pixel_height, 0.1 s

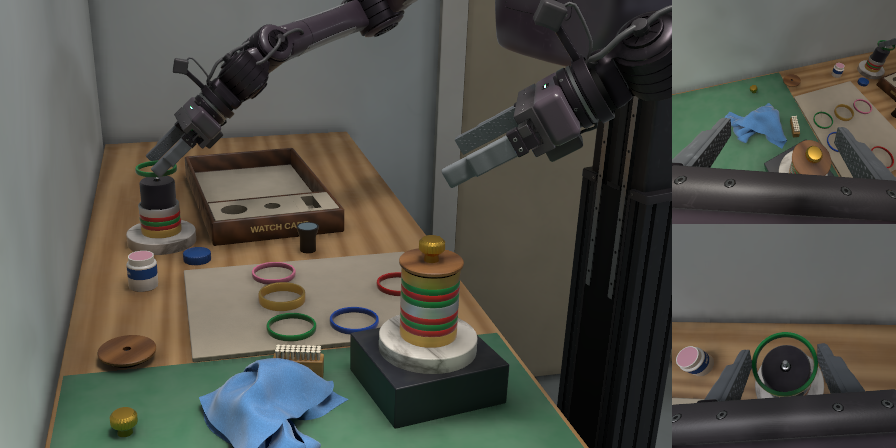R -304 439 1382, -71 66 -23, -30 0 95, 69. L 133 264 848, -82 54 19, 24 1 97, 110. Base. Camera 587, 0 37 93, 100 0 0

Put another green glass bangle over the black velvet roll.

R157170130500500500494 L462156323 B500500500
